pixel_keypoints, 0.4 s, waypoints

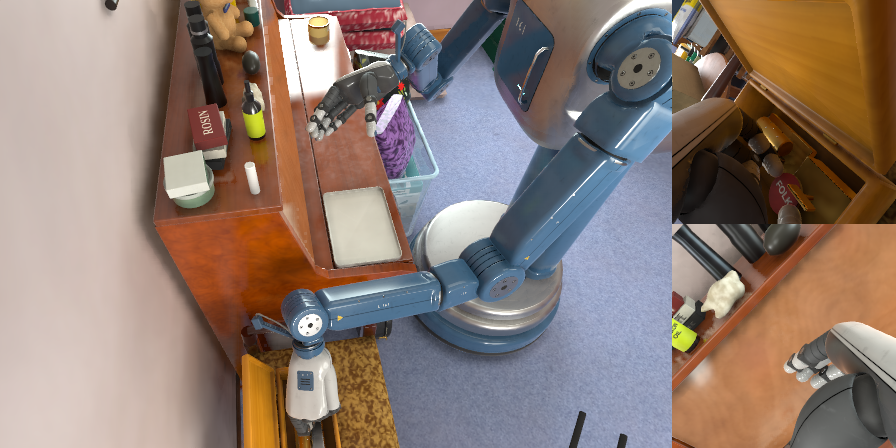R 12 -227 1024, -30 92 -25, -85 -14 50, 136, tips 21 -16 175, 30 148 177, 6 149 178, -18 150 173, -40 147 146. L -49 410 1001, 19 50 84, 10 -86 50, 21, tips 23 -37 155, 24 -94 156, 9 -64 90, -14 -61 80, -32 -60 72. Camera 1652, 0 -61 -80

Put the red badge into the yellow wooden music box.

R519293500t500500500i500500500 L465748497479746499477778496t500502500i500498501m500500500r500500500l500501501
